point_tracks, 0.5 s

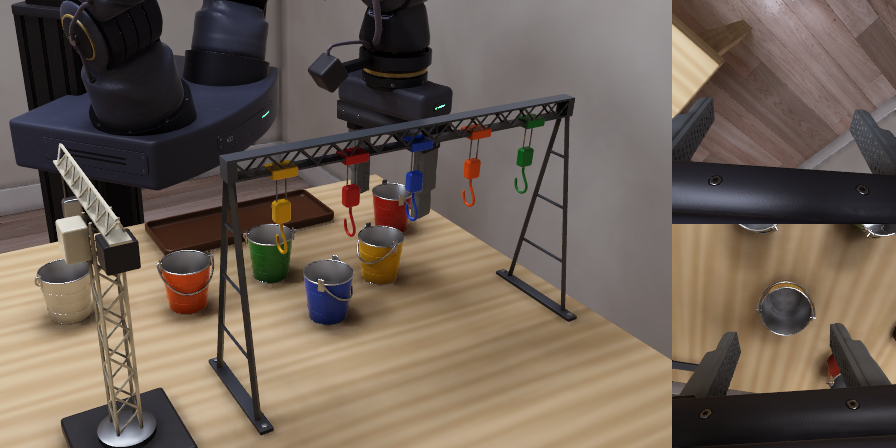R 56 -33 803, -1 89 45, -72 -32 62, 72. L 86 -252 1118, -2 89 45, 33 -41 85, 110. Camera 426, 2 -90 -44
0: (393.4, 79.5, 0.749)
1: (423.4, 205.1, 0.775)
2: (356.1, 179.2, 0.832)
10: (399.1, -36.8, 1.064)
11: (405.4, 40.0, 1.173)
12: (381.6, 59.9, 1.063)

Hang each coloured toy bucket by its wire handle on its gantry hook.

0: (390.3, 83.0, 0.749)
1: (419.3, 208.7, 0.775)
2: (350.8, 182.8, 0.830)
10: (399.1, -36.8, 1.064)
11: (405.5, 40.1, 1.173)
12: (381.7, 60.0, 1.063)
